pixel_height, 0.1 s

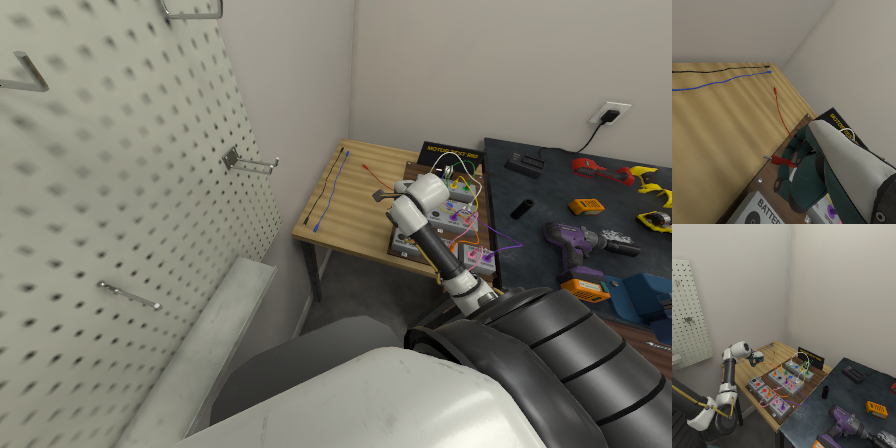R 196 546 466, 5 100 8, 1 -8 100, 0, tips 17 35 105, 19 55 107, 6 45 63, -10 40 57, -21 40 52. Base. Head -22 53. Camera 666, 0 81 59, 100 0 0

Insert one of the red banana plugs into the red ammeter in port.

R407202158503503481501t502516491i503485491m500500500r500502499l500501499 B500500500
